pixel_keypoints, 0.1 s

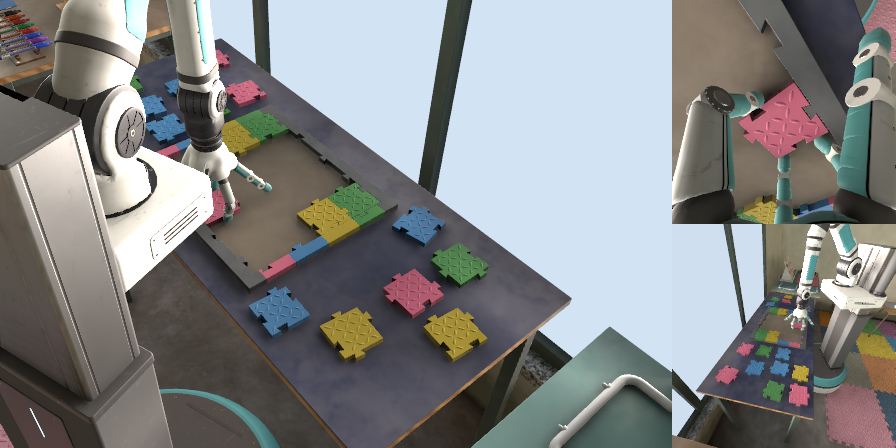R -249 -45 1343, -4 72 69, -62 -56 54, 84, tips 0 -50 147, 108 -35 134, 29 40 146, -29 41 147, -107 -35 135. Base. Camera 938, 3 -71 -70

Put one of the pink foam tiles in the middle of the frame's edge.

R372394498392486496363441500t500494500i501500499m504505500r496505500l498499498 B500500500
